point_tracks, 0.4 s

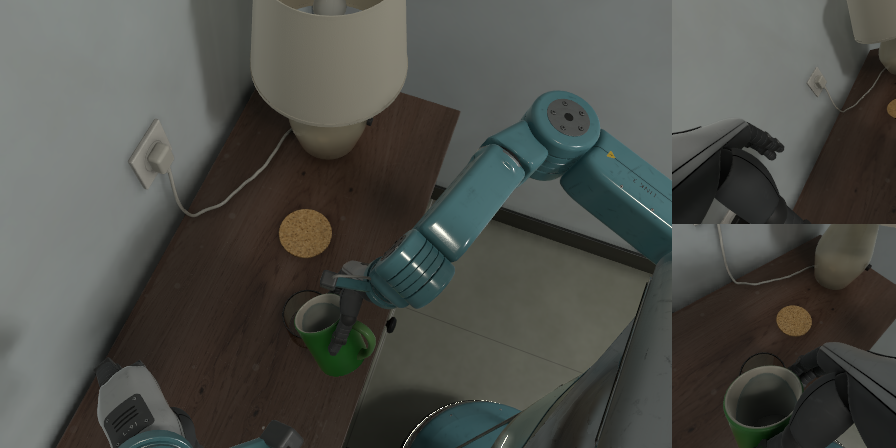R -1 142 814, -38 78 49, -1 -54 84, 69, tips 16 0 125, 21 85 126, 4 83 125. L -163 187 545, -2 42 91, 69 67 -29, 96, tips 15 12 123, 21 -106 124, 4 -106 125. Camera 957, 2 -42 -91
0: (368.4, 258.7, 0.755)
1: (334.4, 343.3, 0.777)
2: (333.8, 301.0, 0.852)
3: (0.016, 0.000, 0.125)
4: (0.021, 0.085, 0.126)
5: (0.004, 0.083, 0.125)
10: (126.8, 399.9, 0.436)
11: (203.2, 464.4, 0.528)
12: (131.2, 372.2, 0.562)
13: (0.015, 0.012, 0.123)
14: (0.021, -0.106, 0.124)
15: (0.004, -0.106, 0.125)

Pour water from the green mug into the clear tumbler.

0: (354.9, 246.9, 0.779)
1: (330.1, 333.0, 0.788)
2: (334.7, 307.0, 0.857)
3: (0.019, 0.033, 0.123)
4: (0.020, 0.065, 0.123)
5: (0.004, 0.071, 0.123)
10: (127.0, 400.1, 0.436)
11: (203.4, 464.6, 0.527)
12: (131.4, 372.3, 0.562)
